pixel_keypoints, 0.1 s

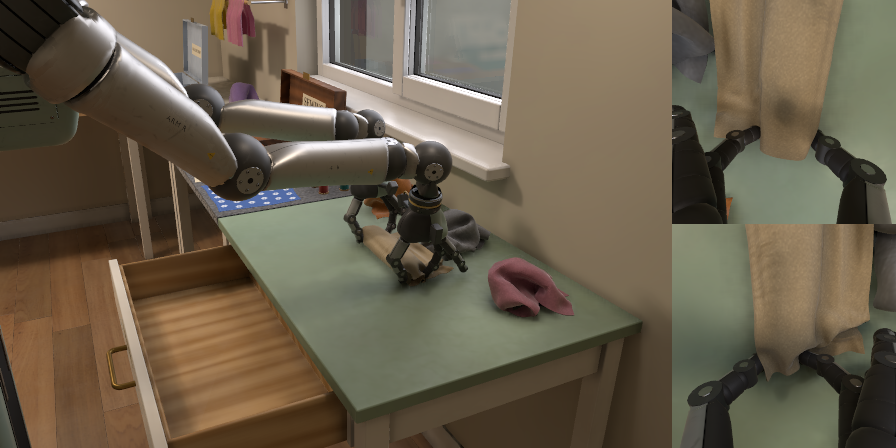R 154 94 1182, -4 86 51, 91 -18 36, 33, tips 0 -28 144, 23 94 136, 0 23 146, -23 94 136. L 84 20 1360, 8 96 27, -91 18 -38, 48, tips 0 34 145, 23 -98 133, 0 -32 146, -23 -103 129. Base. Camera 1327, -1 -92 -39

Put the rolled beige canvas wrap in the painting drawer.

R585492501563577499593567502t500496501i500508493m500506501r500509492 L533434500522517500552507501t500500500i500495495m500499500r500501501 B500500500
